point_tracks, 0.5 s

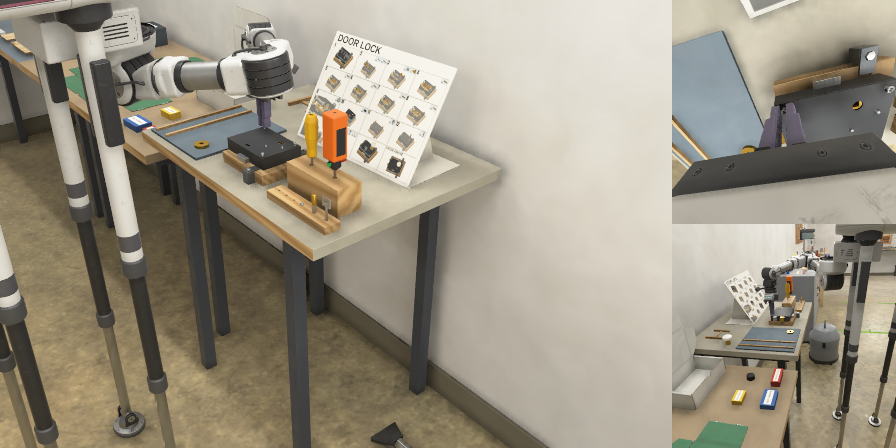R -186 -266 1873, 0 86 50, 63 39 -67, 8. Base. Camera 1691, 0 -86 -51
0: (261.2, 76.1, 1.812)
1: (260.5, 119.1, 1.882)
2: (266.5, 122.3, 1.863)
base: (0.000, 0.000, 0.000)

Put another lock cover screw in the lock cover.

0: (260.8, 76.5, 1.813)
1: (260.9, 119.9, 1.880)
2: (265.3, 122.2, 1.867)
